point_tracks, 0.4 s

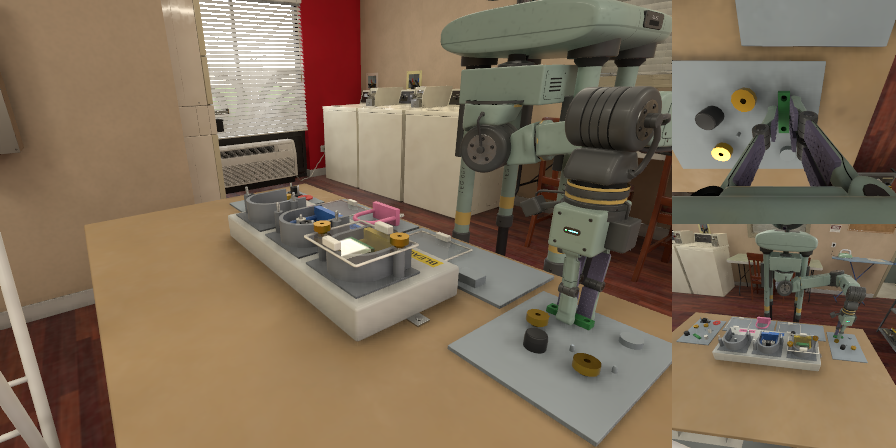R 317 112 510, 3 94 35, 83 -22 52, 13. Base. Camera 309, -3 -94 -34
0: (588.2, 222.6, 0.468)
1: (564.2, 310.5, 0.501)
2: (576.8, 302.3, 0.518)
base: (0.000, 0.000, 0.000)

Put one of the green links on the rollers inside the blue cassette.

0: (569.2, 185.9, 0.465)
1: (547.5, 276.2, 0.500)
2: (558.4, 270.3, 0.514)
